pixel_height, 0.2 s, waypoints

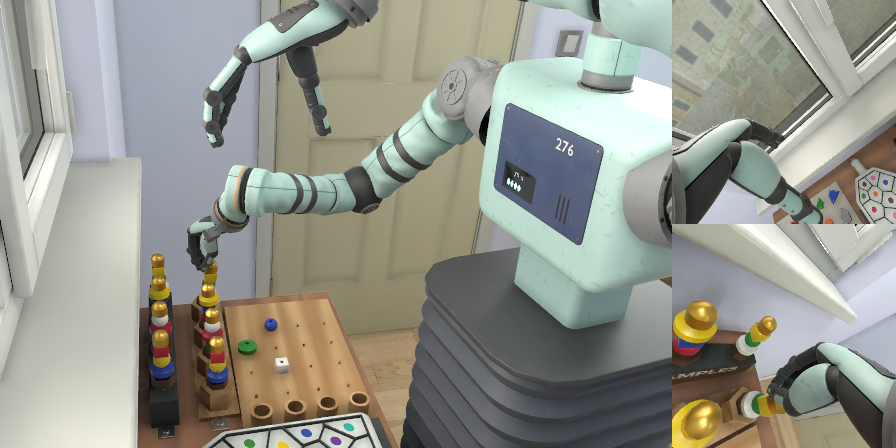R -193 581 956, 0 100 0, -77 0 64, 0, tips 19 37 101, 19 46 104, 5 48 103. L -45 175 528, 0 100 0, 93 0 37, 81, tips 13 10 103, 18 -89 104, 3 -90 105. Base. Camera 705, 3 45 89, 100 -8 0

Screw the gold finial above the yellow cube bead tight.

R204265122500500500501t494498501i500498500m500498500 L270127530 B500500500
